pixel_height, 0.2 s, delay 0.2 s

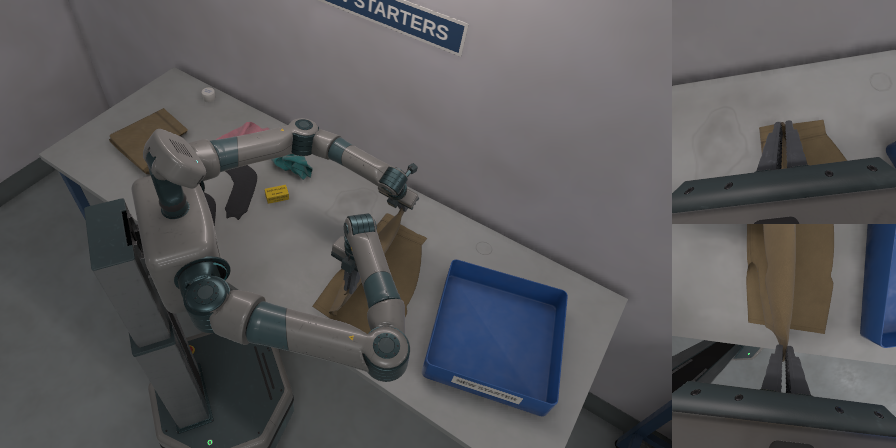R 70 1333 833, -6 100 -7, 81 1 -59, 7. L 269 1431 1232, 26 89 37, 81 1 -58, 8. Base. Camera 1565, 2 78 63, 100 -2 0

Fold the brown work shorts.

R365308171500500499501 L409215103500500499497 B500500500
